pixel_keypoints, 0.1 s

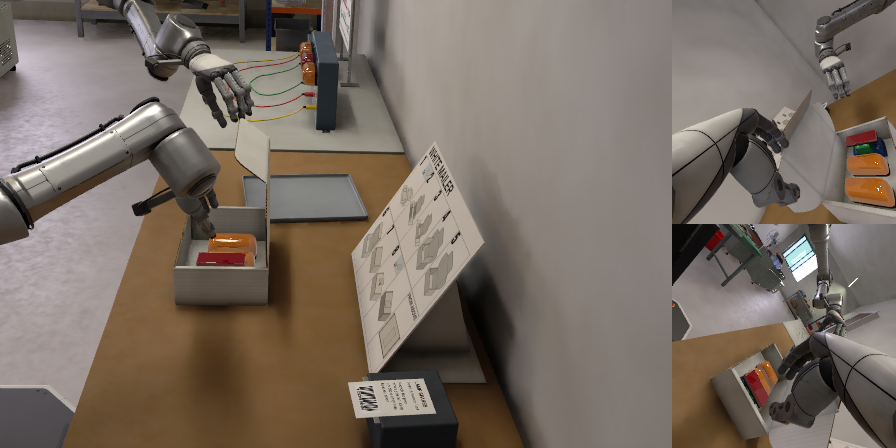R -224 -6 1255, 20 67 71, -38 -62 69, 43, tips 14 21 134, 25 81 135, 7 81 135, -11 81 131. L -221 -218 1525, 34 93 14, -57 9 82, 56, tips 13 -15 134, 25 -86 135, 6 -87 135, -12 -87 132. Base. Camera 779, 5 -89 -46

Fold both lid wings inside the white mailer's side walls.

R343403490377498490363463492t499498500i500502500m500502500r500501500 L376258505390345510403337503t500500500i500500500 B500500500
